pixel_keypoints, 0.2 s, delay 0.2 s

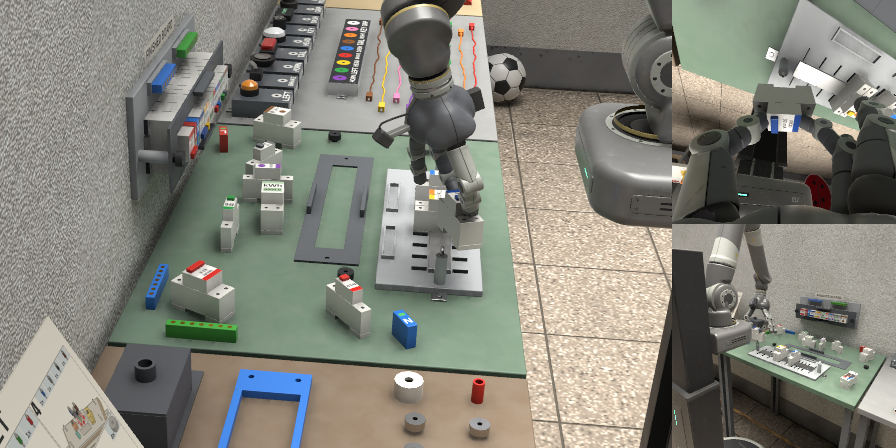R 184 -45 1595, 28 81 51, -28 -44 85, 37, tips 0 -32 175, 30 99 175, 0 28 177, -30 96 176. Camera 837, 4 -89 -45

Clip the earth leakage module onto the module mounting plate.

R609342514628442532606430516t500532487m500455478r500500500
